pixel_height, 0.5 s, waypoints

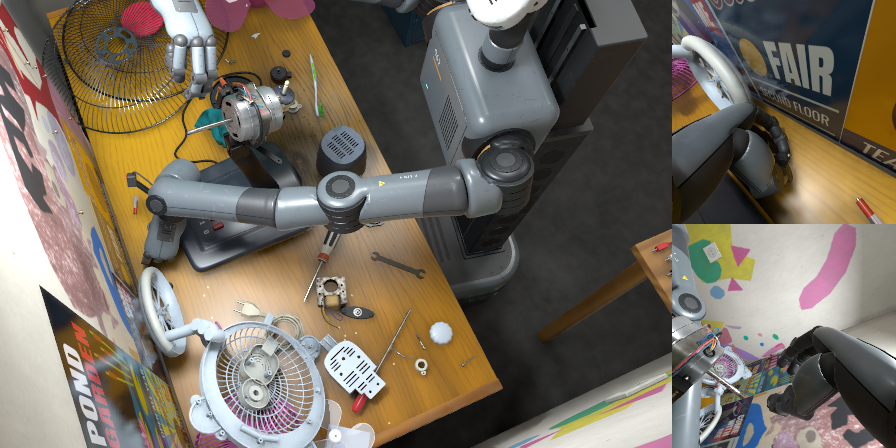R -194 864 583, -20 81 -55, 56 -36 -75, 39, tips 17 19 124, 26 75 124, 6 75 124, -13 41 67. L -350 1382 502, -30 94 16, 9 -13 99, 0, tips 17 -39 107, 24 -51 108, 6 -44 66, -13 -41 58. Base. Camera 1384, 3 93 38, 100 -4 0

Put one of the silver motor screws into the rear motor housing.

R187081520500500500501t500500500i500499501m500500500r500500501 L150239035t501499500i500502499m500500501r500500502 B500500500
